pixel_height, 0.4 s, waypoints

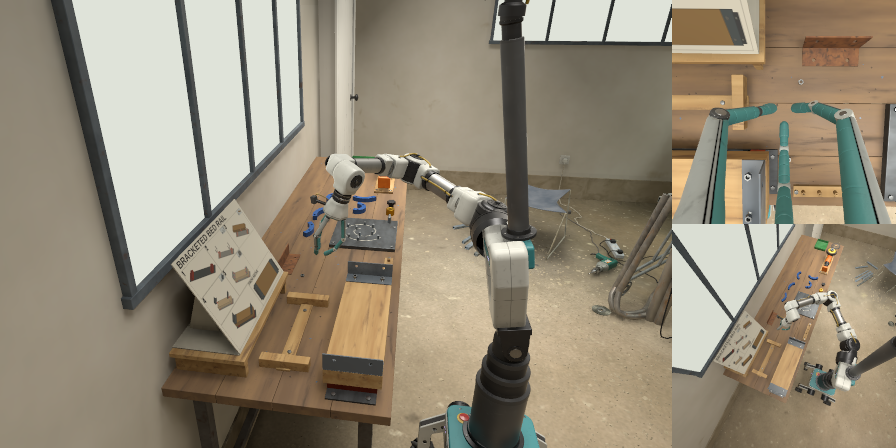R -54 766 1389, -33 94 4, 60 17 78, 26, tips 0 -19 200, 17 10 200, -16 10 200. Base. Camera 907, 0 43 90, 100 0 0

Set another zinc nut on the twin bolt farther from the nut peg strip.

R304255090490530469501t500500500i500500500m500500500 B500500500
